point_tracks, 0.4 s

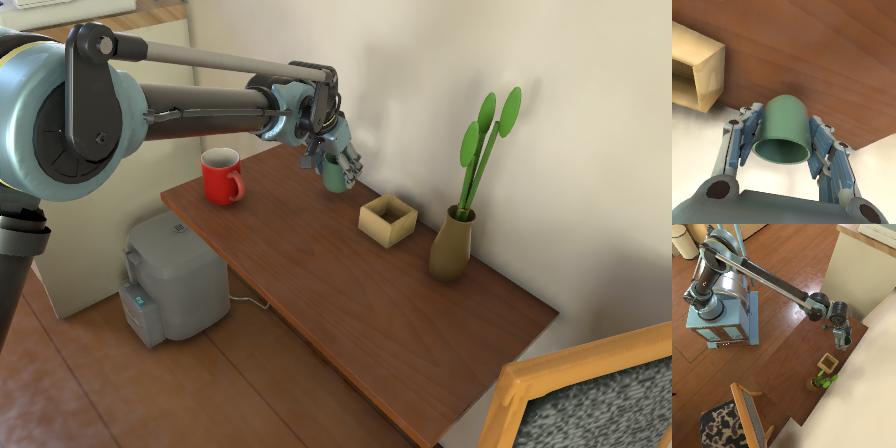R 4 -117 1098, 19 46 87, -81 -42 40, 65. Camera 690, 7 -76 -64
0: (325.0, 132.8, 0.994)
1: (353.4, 175.1, 1.081)
2: (320.5, 159.9, 1.115)

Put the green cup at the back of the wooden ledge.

0: (325.5, 132.5, 0.994)
1: (352.0, 173.8, 1.084)
2: (322.9, 160.2, 1.114)
